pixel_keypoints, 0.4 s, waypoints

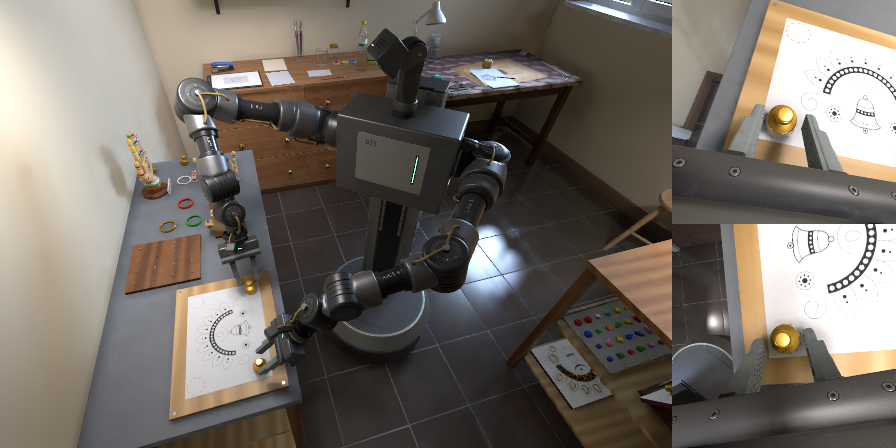R -262 162 1001, 16 93 33, -92 26 -28, 42. L -180 335 833, -68 65 34, -30 -67 68, 42. Base. Camera 883, 1 -71 -70

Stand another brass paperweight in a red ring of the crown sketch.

R385460487406512501385521498 L474640474440663476444699475 B500500500
